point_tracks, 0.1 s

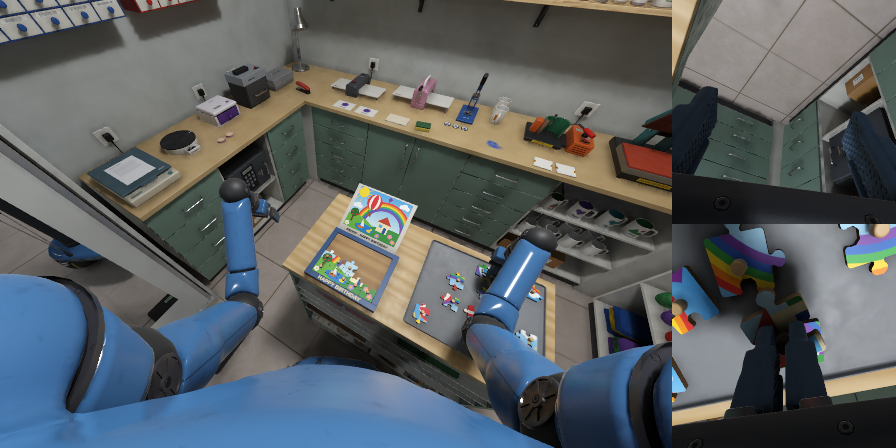R 557 178 795, 1 59 81, -82 -45 34, 10. L -269 -27 832, 4 28 96, -99 -10 7, 94. Base. Camera 822, 0 -59 -81
0: (513.3, 257.3, 0.699)
1: (496.4, 275.4, 0.790)
2: (487.4, 270.9, 0.800)
10: (249.3, 204.1, 0.716)
11: (247.6, 214.3, 0.836)
12: (277.4, 217.3, 0.827)
base: (0.000, 0.000, 0.000)

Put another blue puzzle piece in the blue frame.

0: (493.0, 256.9, 0.701)
1: (476.7, 273.8, 0.795)
2: (470.8, 271.7, 0.800)
10: (249.2, 204.1, 0.717)
11: (247.6, 214.3, 0.836)
12: (277.3, 217.3, 0.828)
